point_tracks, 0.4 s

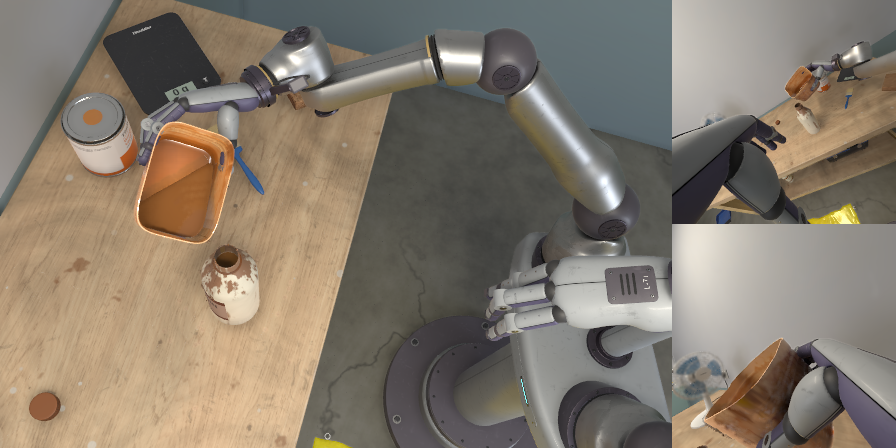R -215 -80 854, -32 95 2, -88 -28 -38, 98, tips 15 -4 137, 28 113 136, 6 109 139, -17 109 136. L 235 92 651, -10 41 91, 99 11 6, 106, tips 17 12 136, 28 -115 137, 6 -116 138, -18 -116 134. Camera 1901, 10 -41 -91
0: (211.5, 87.3, 0.851)
1: (224.6, 179.9, 0.876)
2: (144.1, 153.5, 0.831)
3: (0.015, -0.004, 0.137)
4: (0.028, 0.113, 0.136)
5: (0.006, 0.109, 0.139)
6: (-0.017, 0.109, 0.136)
10: (606.5, 270.6, 0.542)
11: (605.3, 313.0, 0.654)
12: (494.0, 301.4, 0.647)
13: (0.017, 0.012, 0.136)
14: (0.028, -0.115, 0.137)
15: (0.006, -0.116, 0.138)
16: (-0.018, -0.116, 0.134)

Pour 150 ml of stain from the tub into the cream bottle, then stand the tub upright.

0: (212.3, 100.9, 0.890)
1: (210.5, 188.0, 0.886)
2: (144.4, 157.7, 0.865)
3: (0.018, 0.032, 0.139)
4: (0.032, 0.099, 0.139)
5: (0.004, 0.084, 0.137)
6: (-0.021, 0.105, 0.137)
10: (606.6, 270.6, 0.542)
11: (605.4, 313.0, 0.654)
12: (494.1, 301.4, 0.647)
